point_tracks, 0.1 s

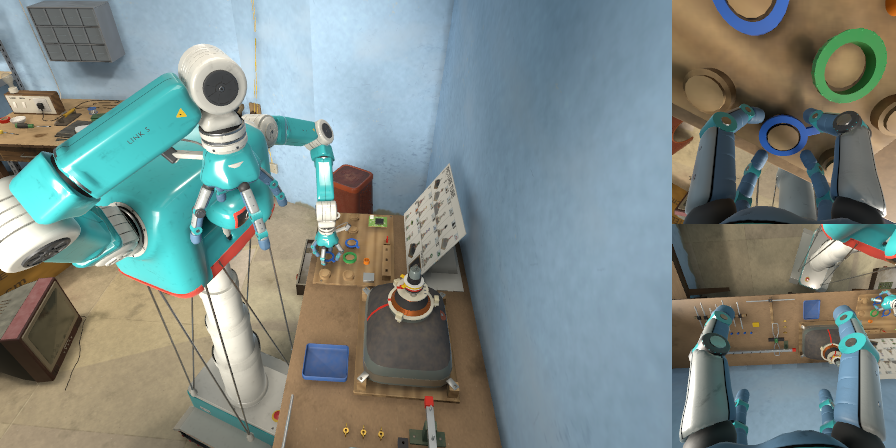R -146 -10 628, 2 77 64, 80 -39 45, 126, tips 0 -73 123, 72 0 123, 0 72 123, -72 0 123. L -32 120 1528, 0 77 64, 96 17 -22, 59, tips 0 36 123, 36 0 123, 0 -36 123, -36 0 123. Base. Camera 1806, -1 -77 -63
0: (225.7, 147.0, 0.551)
1: (194.8, 235.7, 0.594)
2: (281.1, 199.2, 0.661)
3: (0.000, -0.073, 0.123)
4: (0.072, 0.000, 0.123)
5: (0.000, 0.072, 0.123)
6: (-0.072, 0.000, 0.123)
10: (325.8, 230.6, 1.452)
11: (336.5, 257.0, 1.520)
12: (316.4, 253.0, 1.537)
13: (0.000, 0.036, 0.123)
14: (0.036, 0.000, 0.123)
15: (0.000, -0.036, 0.123)
16: (-0.036, 0.000, 0.123)
base: (0.000, 0.000, 0.000)

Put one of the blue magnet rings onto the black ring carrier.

0: (225.7, 147.0, 0.551)
1: (194.8, 235.6, 0.594)
2: (281.0, 199.1, 0.661)
10: (325.8, 230.6, 1.452)
11: (335.7, 256.8, 1.520)
12: (317.2, 253.1, 1.536)
13: (0.000, 0.032, 0.123)
14: (0.031, 0.000, 0.123)
15: (0.000, -0.032, 0.123)
16: (-0.032, 0.000, 0.123)
